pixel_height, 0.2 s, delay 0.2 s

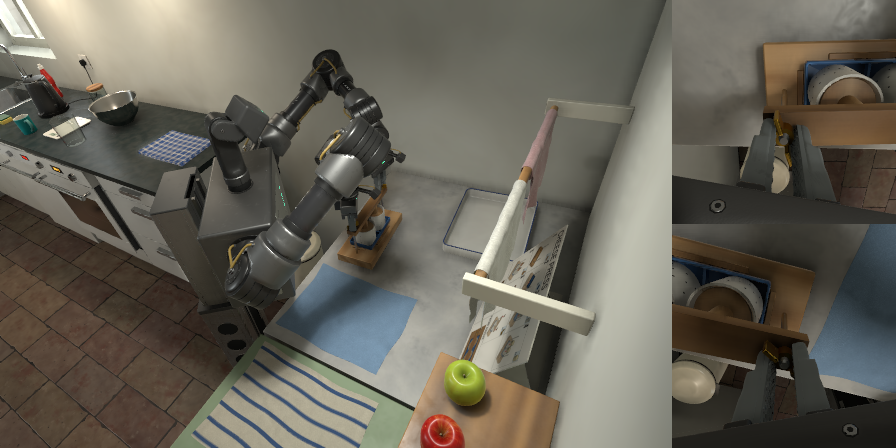R -72 860 962, 0 100 0, -4 0 -100, 16. L 32 860 1151, 1 100 0, -69 1 -73, 15. Base. Camera 1026, -10 66 75, 99 14 0

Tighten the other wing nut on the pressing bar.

R352223166500518500493 L379184166500516501493 B500500500
